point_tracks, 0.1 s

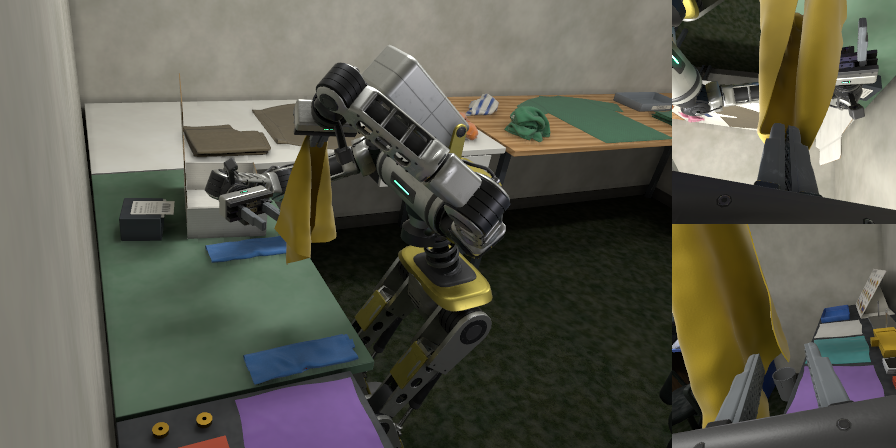R -137 -6 1194, 64 42 -64, -76 25 -60, 40. L -37 -160 1077, -21 25 95, -98 -1 -22, 2. Base. Camera 895, 11 -86 -50
0: (239.7, 198.3, 1.271)
1: (281.5, 216.9, 1.212)
2: (258.2, 223.8, 1.176)
10: (328.4, 112.0, 0.964)
11: (310.2, 139.0, 1.075)
12: (321.5, 139.5, 1.080)
base: (0.000, 0.000, 0.000)

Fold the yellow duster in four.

0: (243.0, 200.5, 1.262)
1: (285.4, 219.4, 1.202)
2: (261.9, 226.4, 1.167)
10: (328.4, 112.0, 0.964)
11: (309.9, 139.0, 1.075)
12: (321.8, 139.5, 1.080)
